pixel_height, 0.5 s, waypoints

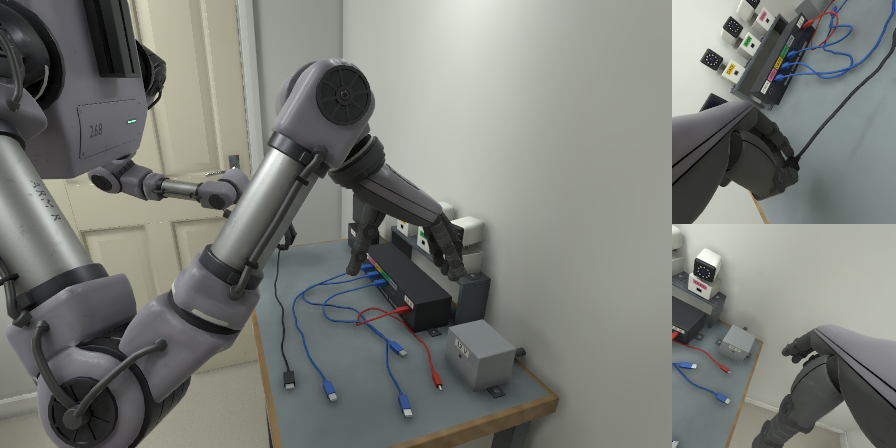R 81 218 407, 0 100 0, 99 0 11, 96, tips 15 -12 123, 26 105 124, 5 106 125, -16 106 122, -40 102 103. L -159 448 962, 14 97 20, -97 9 24, 12, tips 15 -32 124, 22 -61 126, 5 -58 125, -12 -42 56, -28 -39 51. Base. Camera 514, 0 37 93, 100 0 0

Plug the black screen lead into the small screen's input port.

R398263296 L306239065503567494488t505464482i498522490m500518490r500501500l500500501 B500500500
